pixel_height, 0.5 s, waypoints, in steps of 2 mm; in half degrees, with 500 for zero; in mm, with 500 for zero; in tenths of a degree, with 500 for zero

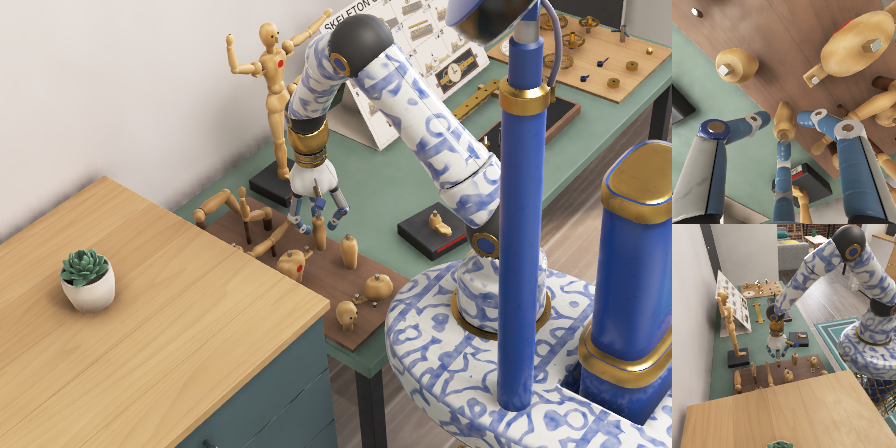R -134 1303 1512, 0 100 -1, -94 0 35, 36, tips 0 -26 146, 23 13 146, -23 13 146. Base. Camera 2121, -5 65 75, 100 8 0

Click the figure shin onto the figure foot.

R317222407500500500480t500511500i490495500m510495500
